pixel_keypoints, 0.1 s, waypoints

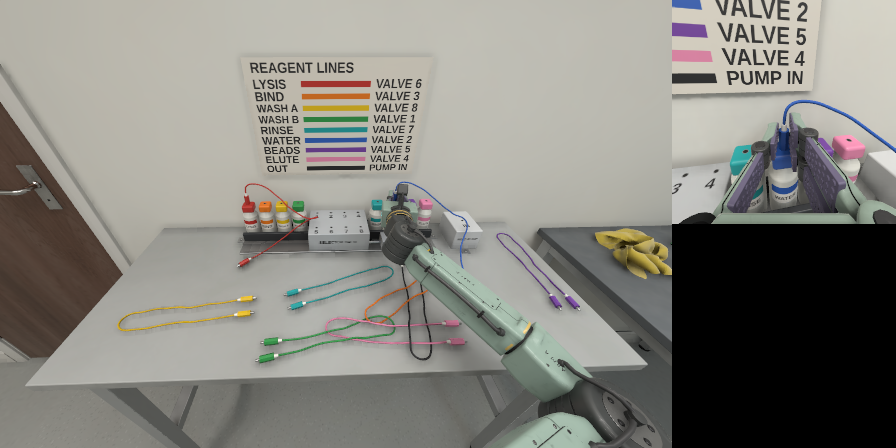R 175 -84 735, 14 -51 85, 99 8 -12, 13. Base. Head 6 36. Camera 1364, 0 -81 -58

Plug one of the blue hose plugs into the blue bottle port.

R561485501549454501567457499 E500501
